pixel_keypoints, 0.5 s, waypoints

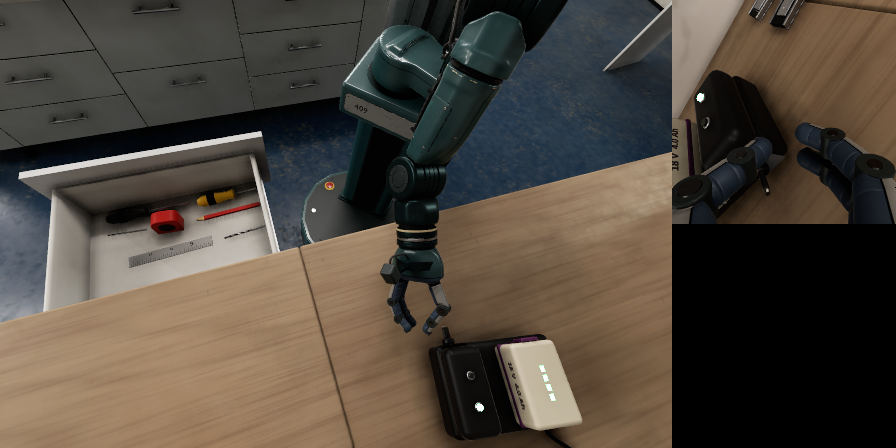R 130 157 475, 5 99 13, -77 -4 63, 15, tips 0 -15 122, 10 14 123, -10 15 123. Camera 758, 9 -42 -90

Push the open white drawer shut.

R501508413519634408497627418t500501500i500501500m500500500
